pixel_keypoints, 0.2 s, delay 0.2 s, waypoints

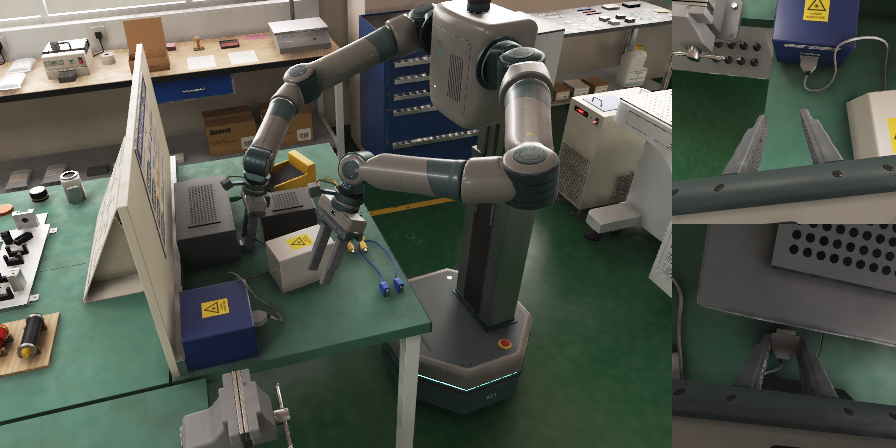R -261 48 1598, -19 84 50, -31 -54 78, 38. L -37 109 1226, -33 87 36, -50 -48 72, 49. Base. Camera 968, -4 -82 -58

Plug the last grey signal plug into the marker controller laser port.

R416468499413526501411513497 L501502500476558500490583500 B500500500
